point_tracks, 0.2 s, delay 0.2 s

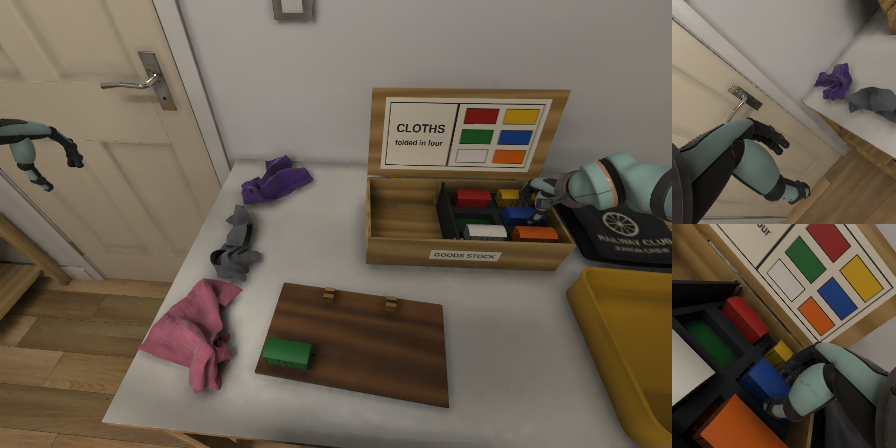R 413 -26 679, 0 65 76, 2 -76 65, 28, tips 13 18 104, 18 58 105, 3 58 105. L -461 -86 526, 1 69 73, -16 72 -68, 50, tips 13 -8 105, 18 -70 106, 4 -70 105. Base. Head 5 38. Camera 562, -1 -68 -73
0: (554.8, 167.8, 0.587)
1: (529.7, 219.5, 0.663)
2: (521.4, 203.3, 0.694)
3: (0.013, 0.018, 0.104)
4: (0.018, 0.058, 0.105)
5: (0.003, 0.058, 0.105)
10: (4.2, 102.5, 0.439)
11: (43.8, 184.8, 0.502)
12: (75.0, 159.4, 0.549)
13: (0.013, -0.008, 0.105)
14: (0.018, -0.070, 0.106)
15: (0.004, -0.070, 0.105)
base: (0.000, 0.000, 0.000)
head: (0.088, 0.664)

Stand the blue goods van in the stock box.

0: (554.8, 167.9, 0.587)
1: (530.2, 220.6, 0.661)
2: (520.9, 202.4, 0.696)
3: (0.012, 0.014, 0.105)
4: (0.018, 0.062, 0.105)
5: (0.003, 0.061, 0.106)
